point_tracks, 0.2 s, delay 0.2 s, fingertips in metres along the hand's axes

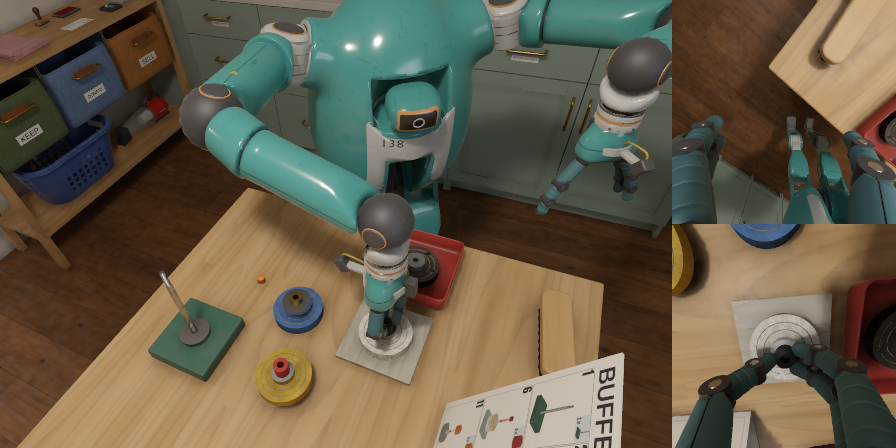R 81 160 731, 8 70 71, 45 -66 60, 14, tips 0 -16 145, 12 17 147, -12 13 146. L 421 -45 762, 8 71 70, -97 21 -10, 126, tips 0 75 145, 12 -74 147, -12 -74 147. Base. Camera 690, -8 -70 -71
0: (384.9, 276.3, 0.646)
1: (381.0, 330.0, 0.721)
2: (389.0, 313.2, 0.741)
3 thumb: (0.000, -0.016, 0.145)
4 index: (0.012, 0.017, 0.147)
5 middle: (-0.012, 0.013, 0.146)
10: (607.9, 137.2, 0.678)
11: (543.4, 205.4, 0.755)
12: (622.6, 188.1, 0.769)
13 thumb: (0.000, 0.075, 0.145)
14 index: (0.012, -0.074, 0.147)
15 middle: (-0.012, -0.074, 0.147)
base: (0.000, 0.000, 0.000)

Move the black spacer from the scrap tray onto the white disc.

0: (382.0, 275.5, 0.646)
1: (378.4, 333.4, 0.716)
2: (389.7, 309.5, 0.746)
3 thumb: (0.000, -0.026, 0.146)
4 index: (0.012, 0.026, 0.147)
5 middle: (-0.012, 0.024, 0.146)
10: (608.0, 137.2, 0.678)
11: (543.4, 205.4, 0.755)
12: (622.7, 188.1, 0.769)
